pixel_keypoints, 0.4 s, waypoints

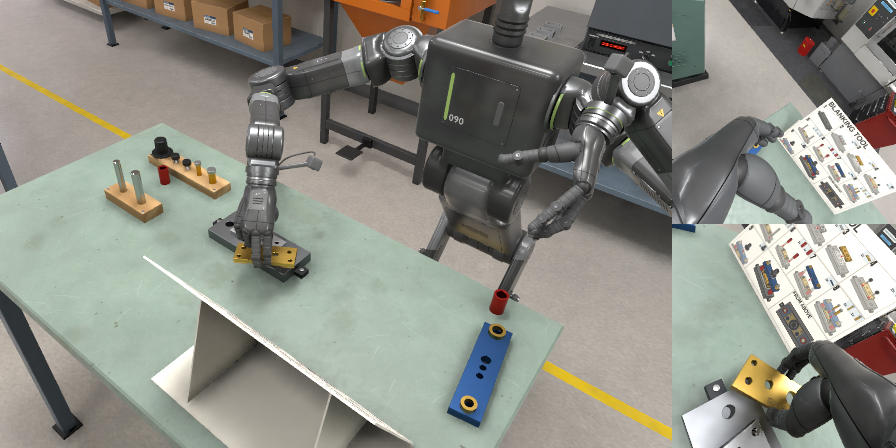R -143 57 1092, -5 78 63, -8 62 -78, 44, tips 15 17 125, 24 76 126, 7 76 125, -10 43 56, -22 42 51. L 271 -46 783, -90 35 24, -23 -88 43, 96, tips 15 12 123, 21 -106 124, 4 -106 125, -13 -107 122, -28 -104 102. Base. Camera 816, 5 -77 -63

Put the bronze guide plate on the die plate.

R422443530430503522419523535t503537489i497480496m499481494r500500501l501499501 L766405500 B500500500
